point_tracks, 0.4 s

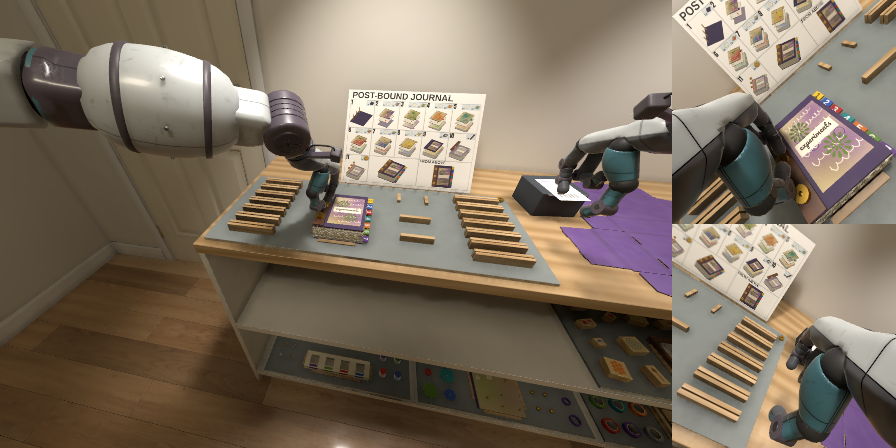R 449 -45 470, 0 79 61, 19 -60 78, 38, tips 22 18 144, 22 99 145, 8 54 93. L -31 -49 647, -3 81 58, -39 53 -76, 4, tips 24 -40 133, 27 -73 135, 9 -55 79. Base. Camera 413, 0 -79 -61
0: (618.0, 134.6, 0.396)
1: (582.7, 207.5, 0.447)
2: (565.4, 191.2, 0.492)
3: (0.022, 0.018, 0.144)
4: (0.022, 0.099, 0.145)
5: (0.008, 0.054, 0.093)
10: (323.3, 159.6, 0.577)
11: (321.0, 206.2, 0.638)
12: (324.9, 202.0, 0.655)
13: (0.024, -0.040, 0.133)
14: (0.027, -0.073, 0.135)
15: (0.009, -0.055, 0.079)
base: (0.000, 0.000, 0.000)

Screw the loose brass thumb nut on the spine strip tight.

0: (617.0, 135.8, 0.398)
1: (582.1, 208.4, 0.448)
2: (564.8, 192.1, 0.494)
3: (0.022, 0.018, 0.143)
10: (324.1, 159.9, 0.577)
11: (320.3, 205.1, 0.643)
12: (326.7, 202.9, 0.653)
13: (0.024, -0.045, 0.130)
14: (0.028, -0.067, 0.133)
15: (0.009, -0.056, 0.079)
